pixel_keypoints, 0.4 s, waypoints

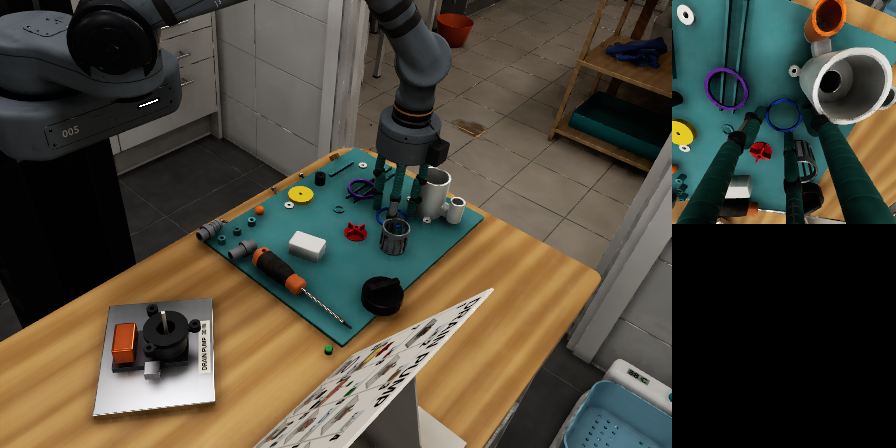R 105 -22 1028, -8 75 66, 95 -15 28, 56. Base. Camera 672, 8 -75 -65

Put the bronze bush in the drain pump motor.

R566401500533487498577476502 B500500500
